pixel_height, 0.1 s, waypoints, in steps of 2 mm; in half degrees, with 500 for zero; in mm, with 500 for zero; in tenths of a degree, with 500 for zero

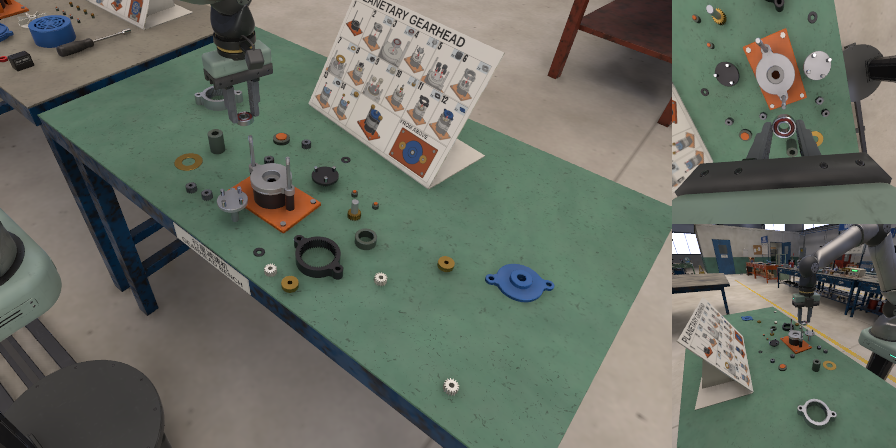R -159 512 803, 0 100 0, -83 0 -56, 33. Base. Camera 1509, 2 71 71, 100 -3 0

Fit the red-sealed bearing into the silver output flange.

R257121498500481500486 B500500500
